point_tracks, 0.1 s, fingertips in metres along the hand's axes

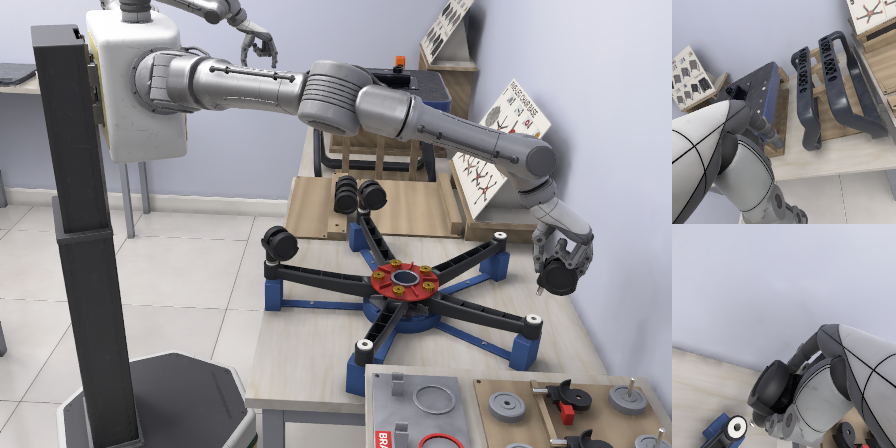R 403 83 1205, -7 88 47, 93 23 -29, 29, tips 14 21 134, 17 83 135, 7 48 68, -11 46 60. L -244 -508 2115, -4 89 46, -92 15 -36, 53, tips 11 -4 134, 17 -98 136, 7 -47 80, -11 -44 71. Base. Camera 1620, 4 -89 -46
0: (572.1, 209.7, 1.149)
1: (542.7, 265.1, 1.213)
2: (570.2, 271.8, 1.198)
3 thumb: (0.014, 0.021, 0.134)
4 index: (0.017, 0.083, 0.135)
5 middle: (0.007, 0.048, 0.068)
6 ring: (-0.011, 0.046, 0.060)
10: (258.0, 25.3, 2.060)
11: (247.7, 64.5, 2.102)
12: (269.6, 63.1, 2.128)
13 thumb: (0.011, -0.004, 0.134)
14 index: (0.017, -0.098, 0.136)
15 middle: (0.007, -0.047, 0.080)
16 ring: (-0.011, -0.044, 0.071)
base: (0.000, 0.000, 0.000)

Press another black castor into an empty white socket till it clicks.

0: (569.1, 222.6, 1.162)
1: (544.8, 277.8, 1.223)
2: (563.6, 282.4, 1.213)
3 thumb: (0.018, 0.060, 0.121)
4 index: (0.021, 0.045, 0.123)
10: (258.0, 25.3, 2.060)
11: (247.6, 64.6, 2.102)
12: (269.6, 63.1, 2.128)
13 thumb: (0.010, -0.004, 0.134)
